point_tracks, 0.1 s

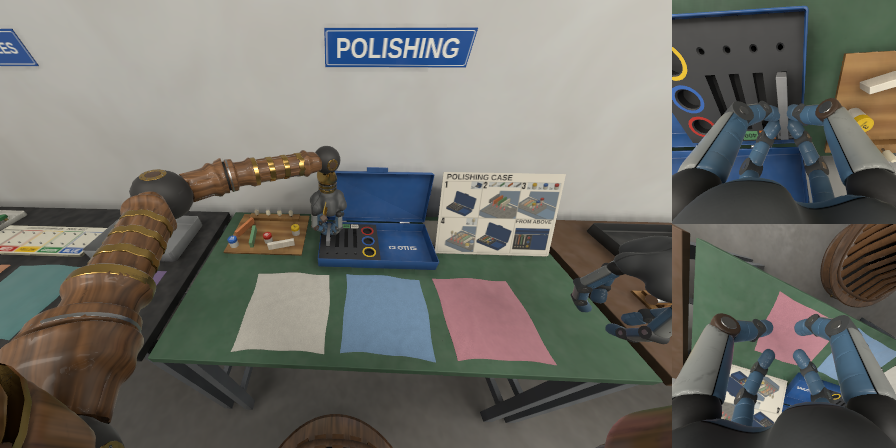R 540 173 444, 0 75 66, -93 -25 29, 50, tips 0 -35 179, 34 0 179, 0 34 179, -34 0 179. L -28 19 860, 0 75 66, -77 42 -48, 14, tips 0 17 177, 16 -3 177, 3 -16 177, -15 4 177. Base. Camera 1503, 0 -75 -66
0: (667.1, 273.9, 0.364)
1: (630.7, 316.7, 0.434)
2: (585.9, 304.0, 0.454)
3: (0.000, -0.035, 0.179)
4: (0.034, 0.000, 0.179)
5: (0.000, 0.034, 0.179)
6: (-0.034, 0.000, 0.179)
10: (327.1, 202.7, 0.781)
11: (324.4, 229.9, 0.852)
12: (331.2, 226.1, 0.869)
13: (0.000, 0.017, 0.177)
14: (0.016, -0.003, 0.177)
15: (0.003, -0.016, 0.177)
16: (-0.015, 0.004, 0.177)
base: (0.000, 0.000, 0.000)

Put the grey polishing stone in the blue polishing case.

0: (667.2, 274.0, 0.364)
1: (630.8, 316.8, 0.434)
2: (585.9, 304.1, 0.454)
10: (327.1, 203.1, 0.782)
11: (325.8, 229.5, 0.857)
12: (329.9, 227.2, 0.866)
13: (0.002, 0.005, 0.169)
14: (-0.001, 0.012, 0.166)
15: (-0.011, 0.000, 0.167)
16: (0.000, -0.011, 0.167)
